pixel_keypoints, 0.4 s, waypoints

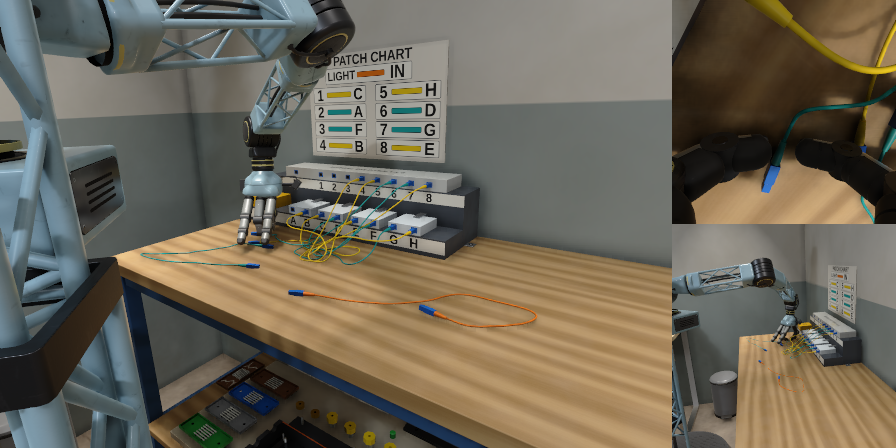R -193 28 1151, 2 99 17, -10 17 -98, 17, tips 0 -22 158, 30 121 160, 0 19 160, -30 122 160. Base. Camera 347, -4 -96 -28

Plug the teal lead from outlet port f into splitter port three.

R428450498431513494429516505t500506500i500503497m500492500r500503497 B500500500
